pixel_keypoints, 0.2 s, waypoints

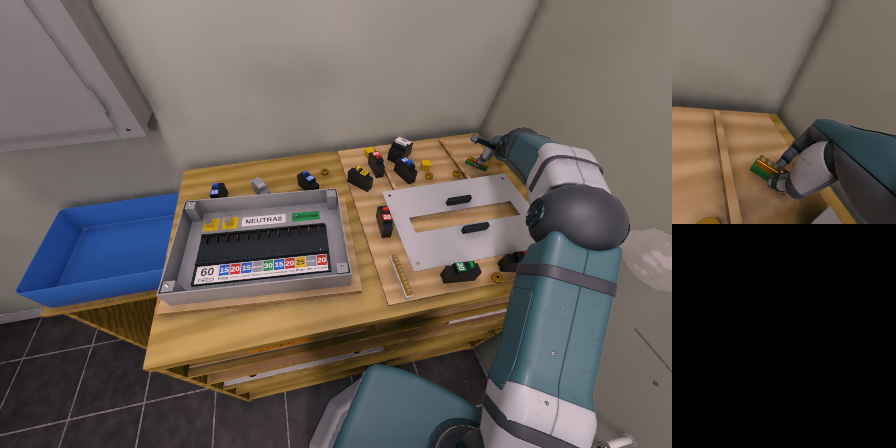R 462 -202 867, -14 36 92, 62 -70 36, 2, tips 15 34 125, 16 59 126, 6 44 74. Base. Head 29 53. Camera 597, 0 -61 -79

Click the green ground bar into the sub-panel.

R668368498641406501643403496t500507498i501493498m500500497 B500500500 E499499
